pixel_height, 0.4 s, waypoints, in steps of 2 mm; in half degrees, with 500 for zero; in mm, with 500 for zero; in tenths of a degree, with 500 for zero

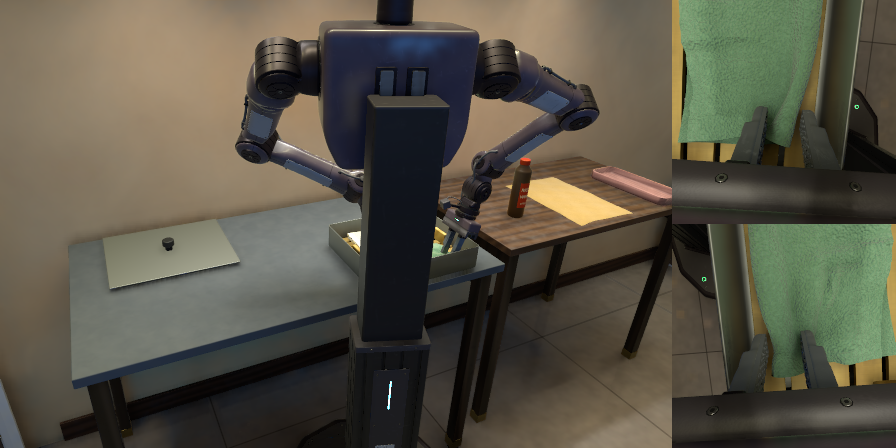R 356 761 1341, -31 94 -15, -43 0 90, 28. L 181 760 1260, 31 94 14, 43 0 -90, 28. Base. Camera 1630, 1 45 89, 100 -2 0

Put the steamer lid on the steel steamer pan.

R449239456500500500500 L392251456501500500500 B500500500
